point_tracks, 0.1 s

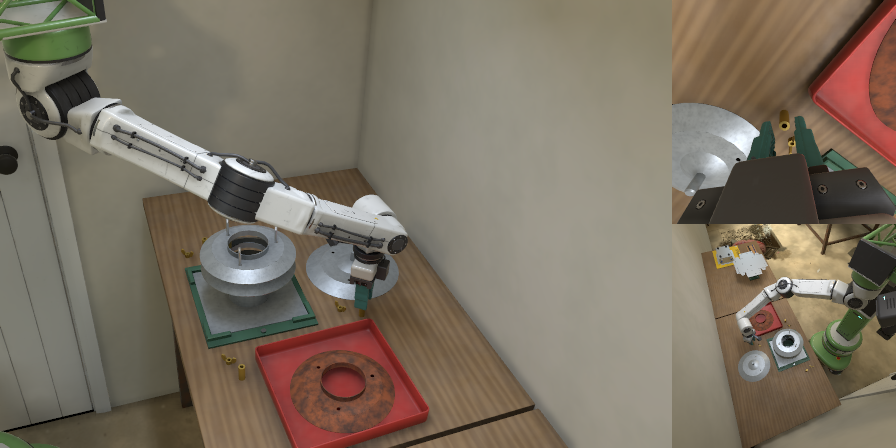R 62 167 1491, -6 81 58, -32 53 -78, 27. Base. Camera 1044, 6 -81 -58
0: (367.3, 255.7, 1.422)
1: (365.5, 291.0, 1.510)
2: (359.4, 304.1, 1.473)
base: (0.000, 0.000, 0.000)

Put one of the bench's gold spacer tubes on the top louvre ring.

0: (366.4, 262.5, 1.432)
1: (364.7, 297.1, 1.521)
2: (358.7, 310.2, 1.484)
